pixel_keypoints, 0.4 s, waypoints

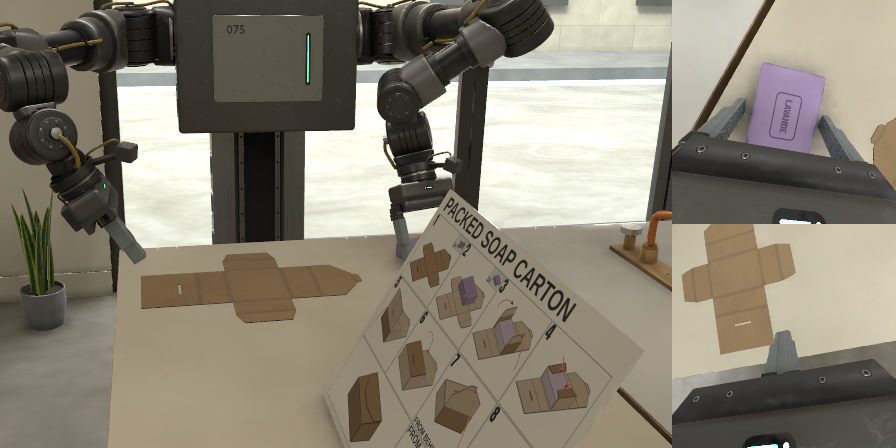R -290 42 1243, 51 77 39, 22 32 -92, 0. L 173 44 1514, 20 98 -7, -87 14 -48, 102. Base. Camera 550, 2 -95 -32

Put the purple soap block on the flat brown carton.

R249444500 L583442499577547505616536494 B500500500
